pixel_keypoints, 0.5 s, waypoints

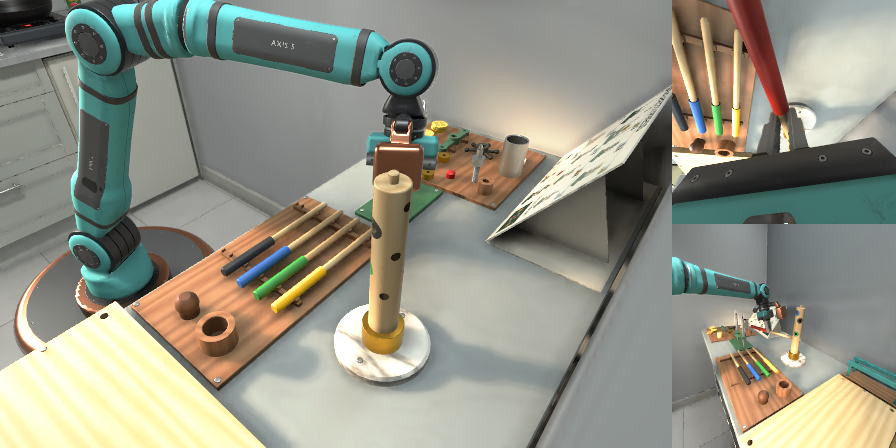R 105 -30 757, -3 93 36, 98 10 -17, 12. Camera 580, -2 -79 -61

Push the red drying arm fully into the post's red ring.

R565374485554479485565481487
